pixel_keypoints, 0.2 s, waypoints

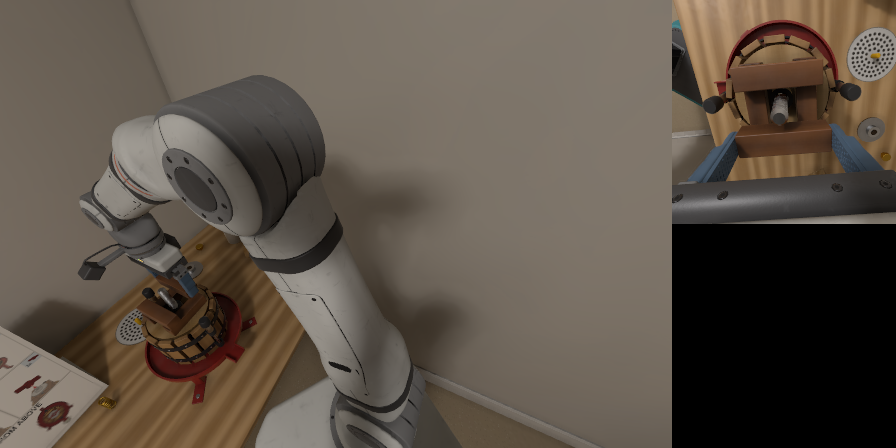R -363 131 575, 0 73 69, -91 -28 31, 94. Base. Camera 765, 0 -73 -68

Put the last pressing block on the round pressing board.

R314533504356598505324573501 B501500500
